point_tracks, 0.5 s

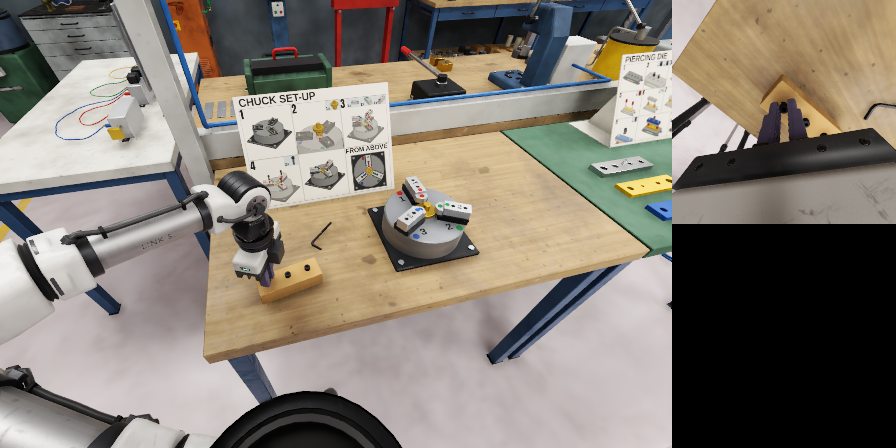R -146 113 620, -1 70 72, 21 -70 68, 12. Base. Head -14 46. Camera 578, 0 -70 -72
0: (255.3, 238.9, 0.534)
1: (263.2, 282.7, 0.609)
2: (268.6, 270.4, 0.631)
base: (0.000, 0.000, 0.000)
head: (-0.243, 0.802)

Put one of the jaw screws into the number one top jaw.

0: (271.6, 206.4, 0.498)
1: (278.9, 251.0, 0.584)
2: (281.7, 242.9, 0.597)
